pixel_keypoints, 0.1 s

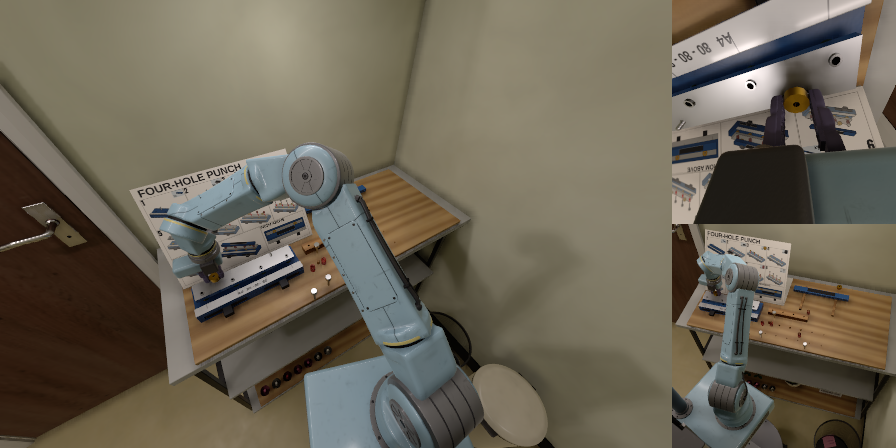R -321 137 652, 0 71 70, -90 31 -32, 25. Head -12 45. Camera 641, 0 -71 -71

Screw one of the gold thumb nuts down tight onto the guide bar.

R366531501387571495379575508 E500500
